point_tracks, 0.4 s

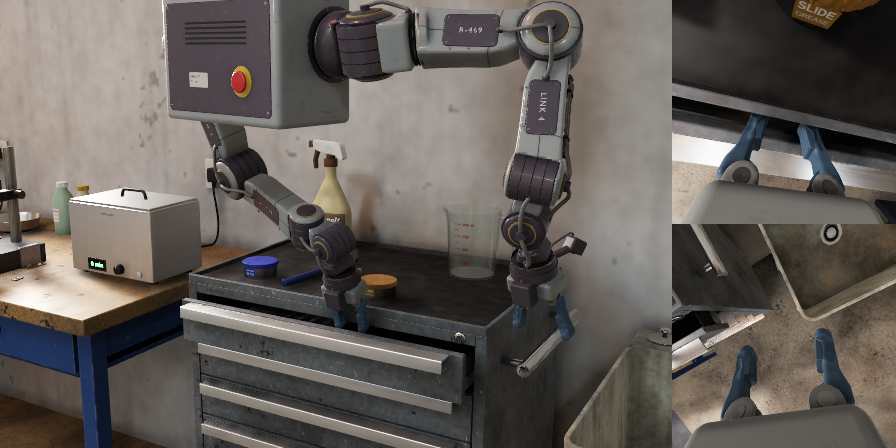R 312 151 1229, 24 86 45, 72 15 -68, 64. L 29 186 1541, 18 86 49, 85 11 -51, 34. Base. Camera 603, 0 -98 -22
0: (531.3, 255.8, 1.175)
1: (517.6, 316.8, 1.257)
2: (567.5, 329.7, 1.200)
10: (339.0, 268.7, 1.482)
11: (362.5, 323.7, 1.527)
12: (338.1, 318.9, 1.554)
base: (0.000, 0.000, 0.000)

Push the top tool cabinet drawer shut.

10: (306.2, 256.9, 1.445)
11: (335.8, 311.8, 1.489)
12: (313.2, 306.4, 1.521)
